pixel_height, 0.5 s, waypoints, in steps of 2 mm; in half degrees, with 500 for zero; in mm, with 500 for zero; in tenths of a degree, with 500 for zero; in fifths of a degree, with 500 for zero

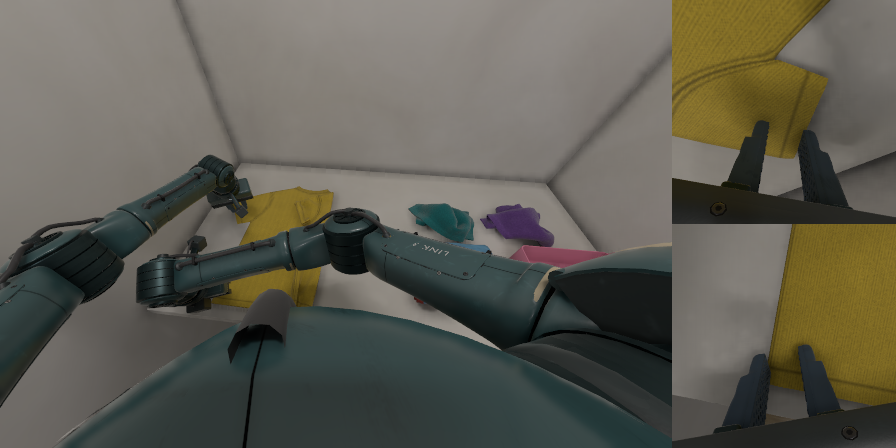R -286 517 222, -9 94 33, 96 0 26, 26. L -313 515 505, -16 92 35, -92 0 -40, 27. Base. Head -14 50. Camera 1322, 0 77 64, 100 0 0

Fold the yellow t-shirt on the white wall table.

R218292396500500500501 L239208398501500500500 B500500500
